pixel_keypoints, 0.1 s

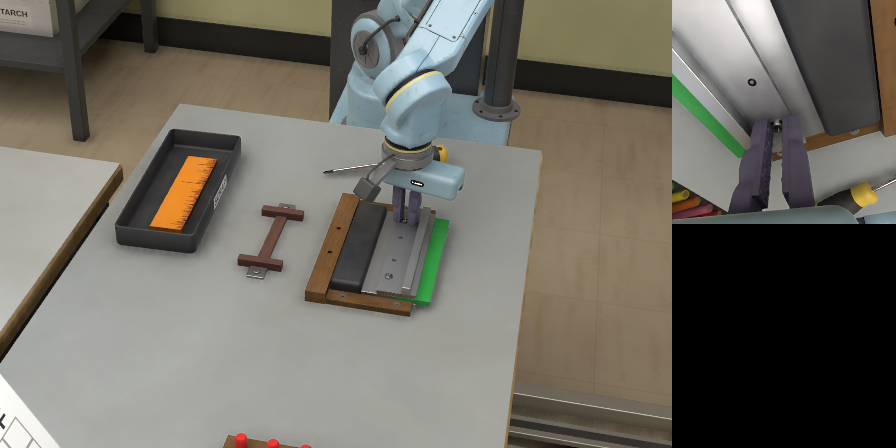R 92 -15 1546, -3 82 57, -91 -26 33, 9. Camera 903, 3 -82 -57

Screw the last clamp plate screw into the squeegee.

R571372501576490499555477503
